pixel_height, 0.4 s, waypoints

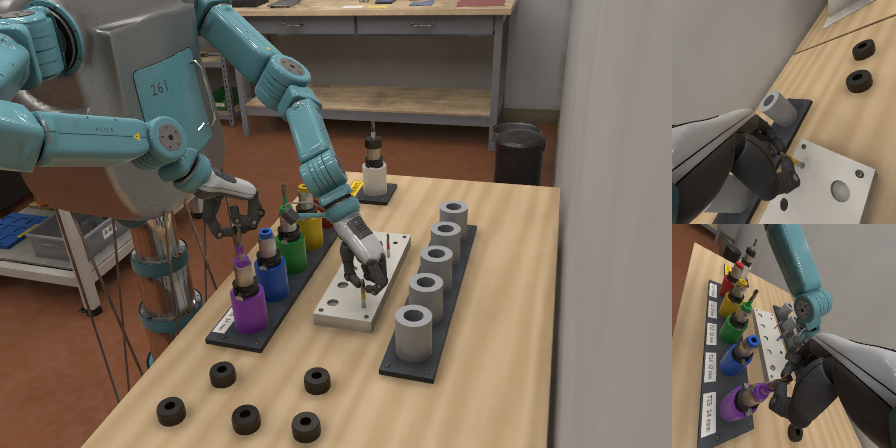R -195 505 922, 0 100 0, 90 0 44, 3, tips 18 34 106, 18 58 108, 6 45 63. L 11 640 940, 0 100 0, -70 0 72, 4, tips 18 -33 107, 18 -60 108, 7 -44 74. Base. Camera 702, -3 47 88, 100 6 0

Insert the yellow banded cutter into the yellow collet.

R239239190500500500501t500499500i500501500m500500500 L364289062500500500496t500496500i501508500m500500500 B500500500
